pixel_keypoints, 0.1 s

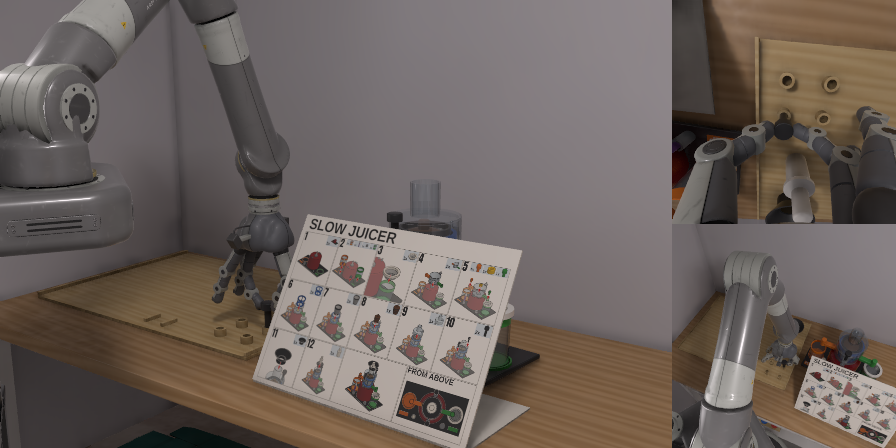R -132 146 1691, 2 97 23, -81 -12 58, 21, tips 0 -24 175, 30 102 173, 0 21 177, -30 101 174. Base. Camera 595, -2 -97 -22

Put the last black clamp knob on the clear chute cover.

R430499497437592500427588495t500513495i500496502m500479492r500497501 B500500500
